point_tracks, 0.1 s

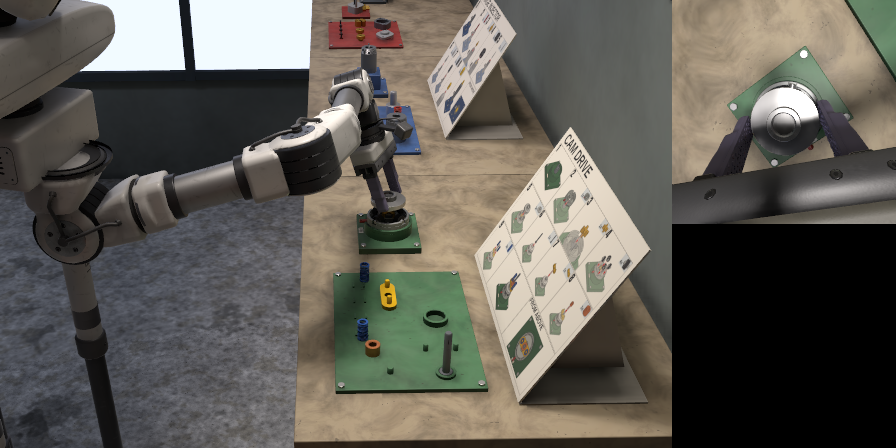R 102 -53 1669, 32 88 35, -38 46 -80, 67. Base. Camera 1734, -1 -87 -49
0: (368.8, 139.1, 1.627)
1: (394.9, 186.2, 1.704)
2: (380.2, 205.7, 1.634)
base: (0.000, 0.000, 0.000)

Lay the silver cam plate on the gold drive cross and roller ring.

0: (368.8, 139.6, 1.627)
1: (394.3, 187.4, 1.702)
2: (380.8, 205.4, 1.637)
